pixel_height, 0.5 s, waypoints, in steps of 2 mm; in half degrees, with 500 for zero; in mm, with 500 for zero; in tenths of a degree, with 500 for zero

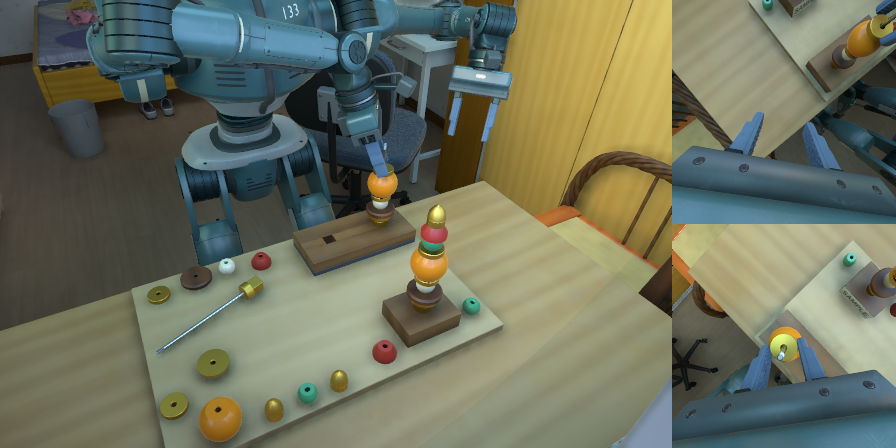R 82 439 735, 34 94 -4, -8 -1 -100, 36. L 265 436 850, -17 91 -39, -91 0 41, 55. Base. Camera 1404, 0 62 79, 100 0 0

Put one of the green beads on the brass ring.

R354146500500498500523 L475183465503500498489
